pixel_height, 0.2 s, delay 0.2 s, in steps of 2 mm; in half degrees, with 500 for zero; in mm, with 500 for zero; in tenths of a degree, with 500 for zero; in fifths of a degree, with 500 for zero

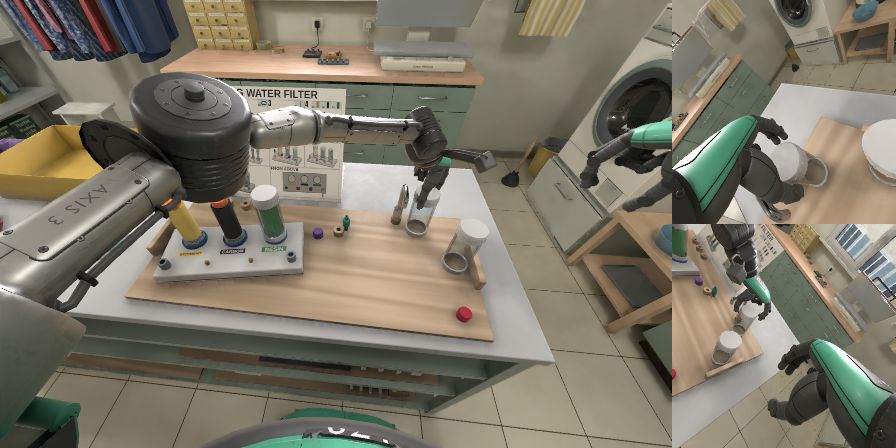R 428 261 308, -1 100 2, -39 -2 92, 44, tips 15 17 124, 24 76 125, 7 76 126, -10 40 66, -21 39 60. L 217 402 465, 0 100 0, -60 0 -80, 69, tips 15 -5 125, 24 -89 126, 6 -89 125, -10 -40 66, -21 -39 59. Base. Head 7 45. Camera 1392, 0 74 68, 100 1 0

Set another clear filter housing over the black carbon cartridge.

R611190565500500500501t500499500m500500500r500500500l500499500 L427193495500500500493t500496500i500504500m500505500r500500500l500500500 B500500500
